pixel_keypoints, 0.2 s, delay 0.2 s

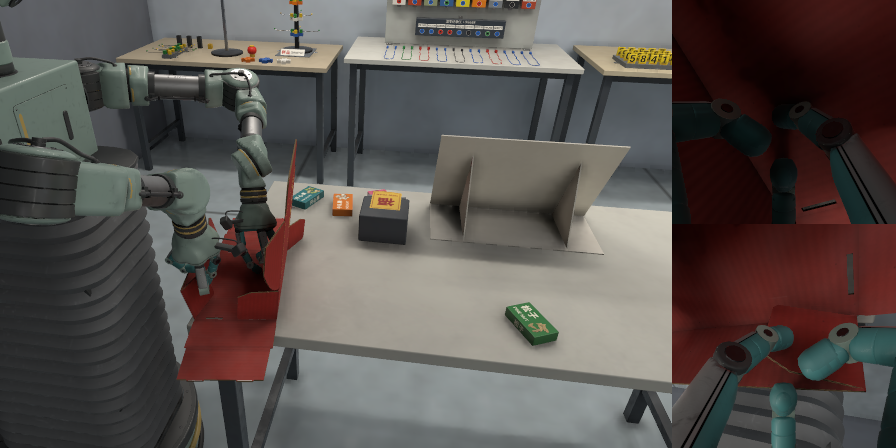R -267 115 1046, -1 72 70, -70 49 -52, 10, tips 0 0 147, 17 10 109, -17 9 108. L -177 100 1161, 4 99 12, -100 3 6, 10, tips 0 -2 145, 16 -9 108, -17 -10 109. Base. Camera 1469, 1 -86 -50

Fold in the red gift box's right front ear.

R354496463370555467360574456t500501499i500499499m500500500 L417494505409573506430572506t500532512i500500500m500500500 B500500500
